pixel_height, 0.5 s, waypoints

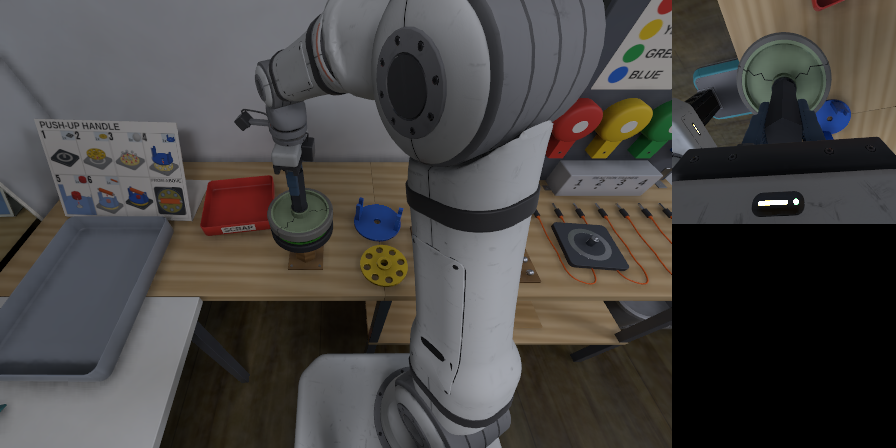R -88 452 479, 0 100 0, 12 0 99, 32. Base. Camera 742, 0 78 63, 100 0 0

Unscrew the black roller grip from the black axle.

R295183290500378500468 B500500500
